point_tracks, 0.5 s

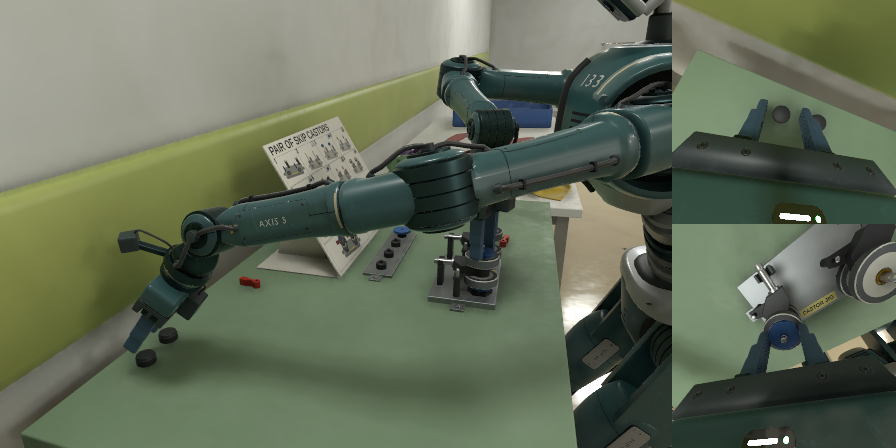R 257 42 870, 3 94 34, 64 -28 71, 40. L -286 162 737, -58 73 37, 17 -33 93, 45. Base. Camera 1290, -4 -94 -34
0: (486.4, 180.5, 0.829)
1: (474.0, 252.4, 0.849)
2: (488.8, 241.6, 0.891)
10: (180.0, 276.1, 0.693)
11: (154.1, 320.7, 0.767)
12: (130.6, 344.2, 0.707)
base: (0.000, 0.000, 0.000)

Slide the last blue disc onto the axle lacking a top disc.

0: (485.8, 179.0, 0.828)
1: (472.4, 252.0, 0.844)
2: (489.8, 239.3, 0.894)
